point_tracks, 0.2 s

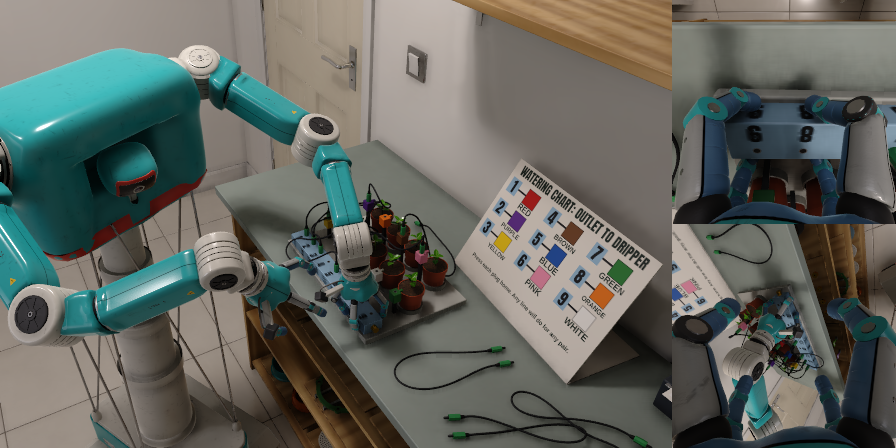R -70 134 1099, 48 36 80, -76 -27 58, 100, tips 0 -57 124, 57 0 123, 0 57 123, -57 0 123. L 55 196 1380, 10 76 65, -96 -9 26, 60, tips 0 33 122, 36 0 122, 0 -39 123, -42 0 123. Base. Camera 1003, 0 -81 -59
0: (255.4, 279.3, 1.004)
1: (320.9, 311.5, 1.064)
2: (271.0, 287.8, 1.134)
3: (0.000, -0.057, 0.124)
4: (0.057, 0.000, 0.123)
5: (0.000, 0.057, 0.123)
6: (-0.057, 0.000, 0.123)
10: (355.5, 273.6, 1.302)
11: (342.6, 309.6, 1.391)
12: (377.7, 314.3, 1.370)
13: (0.000, 0.033, 0.122)
14: (0.036, 0.000, 0.122)
15: (0.000, -0.039, 0.123)
16: (-0.042, 0.000, 0.123)
base: (0.000, 0.000, 0.000)

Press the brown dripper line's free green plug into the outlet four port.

0: (254.8, 280.3, 1.002)
1: (320.6, 312.4, 1.063)
2: (270.5, 288.5, 1.133)
10: (352.7, 276.2, 1.293)
11: (343.2, 313.5, 1.378)
12: (372.1, 316.8, 1.362)
13: (0.000, 0.019, 0.117)
14: (0.009, 0.000, 0.113)
15: (0.000, -0.008, 0.112)
16: (-0.009, 0.000, 0.112)
